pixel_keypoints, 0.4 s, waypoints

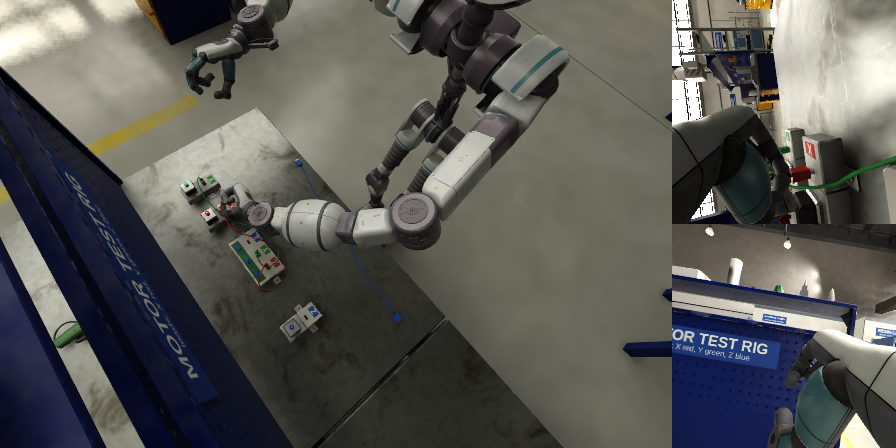R -355 -351 878, -31 90 31, -63 5 -78, 17, tips 24 32 133, 25 85 135, 8 54 93. L -404 -67 1111, -89 21 40, 6 93 -36, 0, tips 24 -46 134, 28 -64 136, 9 -56 78. Base. Camera 1969, 8 -38 -92

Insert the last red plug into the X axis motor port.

R380240501376312497366308505t500500500i499500500m500500500 L411462510385477511385469510t505471481i507527478m500500501 B499500500
